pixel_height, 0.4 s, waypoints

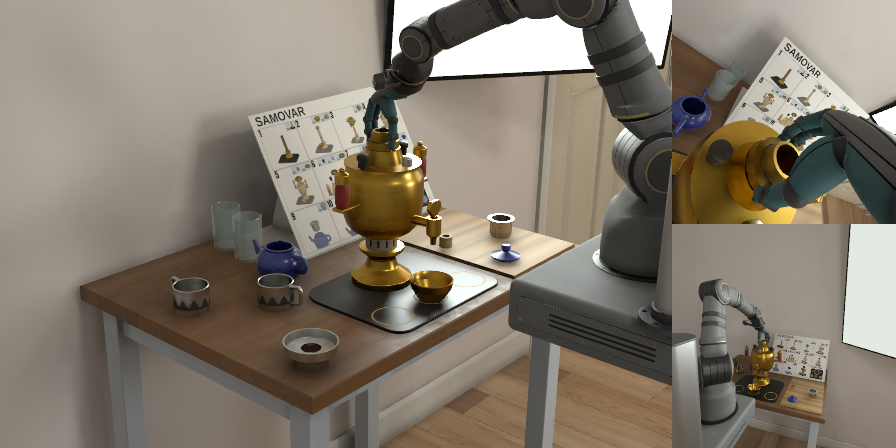R 79 456 1659, -1 100 -2, -45 2 89, 50, tips 13 8 105, 21 71 105, 6 71 105. Base. Camera 730, 0 35 94, 100 1 0

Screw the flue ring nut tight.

R382137276502608497485t501517498i498490499m500489498 B500500500
